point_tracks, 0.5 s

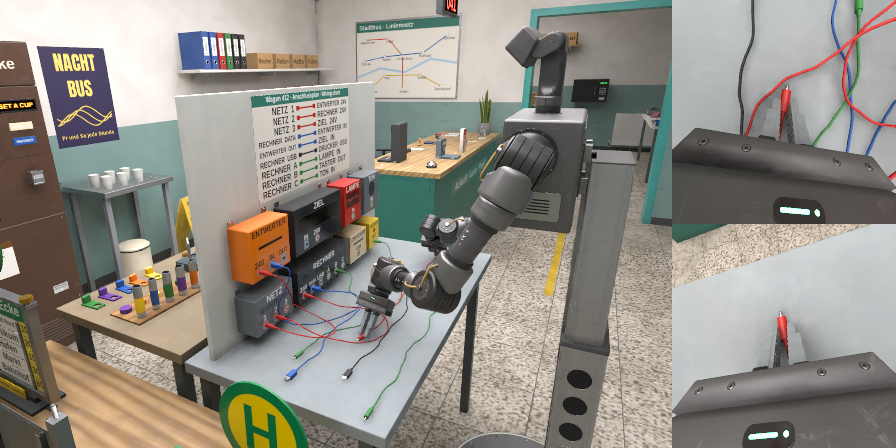R 451 129 1992, 33 58 75, 86 14 -49, 11. L 89 337 1402, -37 91 -18, -76 -18 62, 11. Base. Camera 1622, -3 -95 -32
0: (432.8, 237.1, 1.902)
1: (434.0, 251.6, 1.999)
2: (440.9, 252.9, 1.984)
10: (377.2, 295.2, 1.423)
11: (359.6, 329.9, 1.412)
12: (367.7, 333.3, 1.392)
base: (0.000, 0.000, 0.000)

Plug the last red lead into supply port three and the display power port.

0: (431.3, 226.4, 1.841)
1: (427.7, 241.5, 1.942)
2: (432.4, 242.0, 1.938)
10: (376.9, 283.6, 1.397)
11: (356.7, 317.1, 1.391)
12: (361.0, 319.7, 1.376)
